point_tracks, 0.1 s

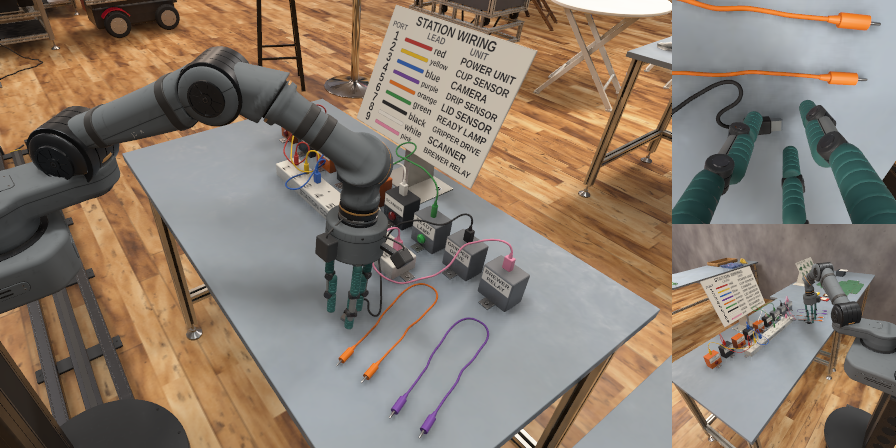R 19 157 860, -8 84 53, 15 54 -83, 43. Base. Camera 694, 0 -78 -62
0: (351.9, 255.7, 0.797)
1: (342.6, 297.1, 0.887)
2: (348.5, 321.0, 0.834)
base: (0.000, 0.000, 0.000)

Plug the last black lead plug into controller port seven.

0: (354.4, 257.0, 0.804)
1: (345.1, 297.9, 0.894)
2: (350.7, 321.6, 0.841)
